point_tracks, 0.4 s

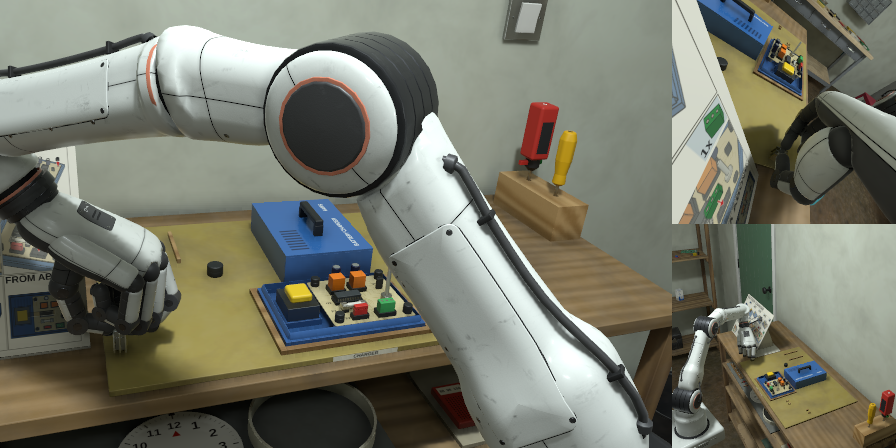R -256 134 775, -9 91 40, 98 1 18, 0, tips 25 51 154, 26 81 157, 9 62 96, -14 58 85, -31 58 77. Base. Camera 1310, 9 -91 -41
0: (114.3, 245.0, 0.726)
1: (110.7, 335.7, 0.773)
2: (128.3, 335.4, 0.776)
3: (0.025, 0.051, 0.154)
4: (0.026, 0.081, 0.157)
5: (0.009, 0.062, 0.096)
6: (-0.014, 0.058, 0.085)
7: (-0.031, 0.058, 0.077)
base: (0.000, 0.000, 0.000)

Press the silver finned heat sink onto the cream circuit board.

0: (120.8, 212.5, 0.713)
1: (116.7, 306.8, 0.760)
2: (134.8, 306.5, 0.764)
3: (0.025, 0.059, 0.151)
4: (0.027, 0.073, 0.153)
5: (0.009, 0.063, 0.091)
6: (-0.014, 0.059, 0.082)
7: (-0.031, 0.059, 0.075)
